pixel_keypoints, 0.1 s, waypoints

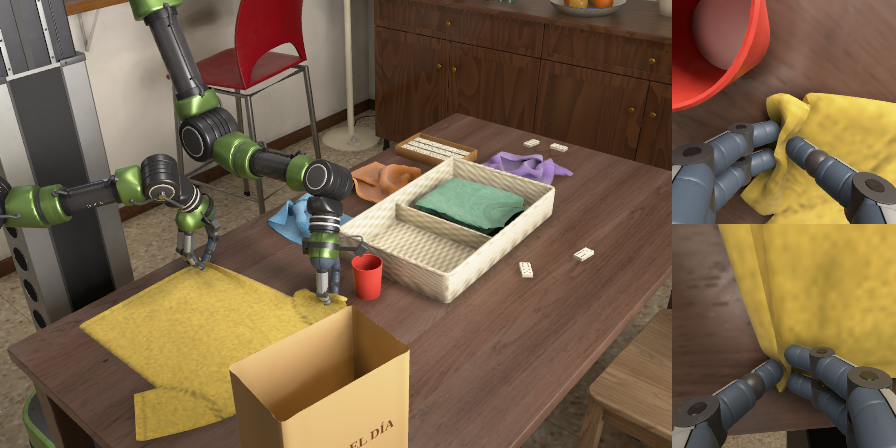R -296 78 1553, 2 87 49, -67 37 -64, 1, tips 0 -9 146, 12 9 147, -12 9 146. L -17 144 1421, 5 85 52, -18 52 -84, 5, tips 0 10 145, 12 -12 146, -12 -12 146. Base. Camera 864, -4 -86 -51

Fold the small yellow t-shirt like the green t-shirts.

R359482501367552499363555502t500503499i500498499m500495500 L487532502489610503492602499t500494500i500504501m500505500 B499499500
